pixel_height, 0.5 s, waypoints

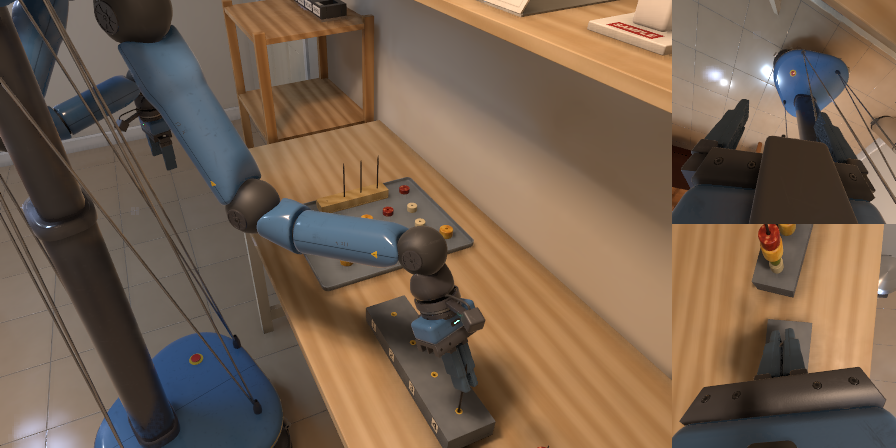R 175 689 498, 30 87 -40, -80 0 -59, 7. L -506 684 1246, 0 100 0, 60 0 -80, 94. Base. Camera 816, -2 60 80, 100 4 0

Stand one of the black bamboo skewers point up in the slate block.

R462387106500501500527 L163157132
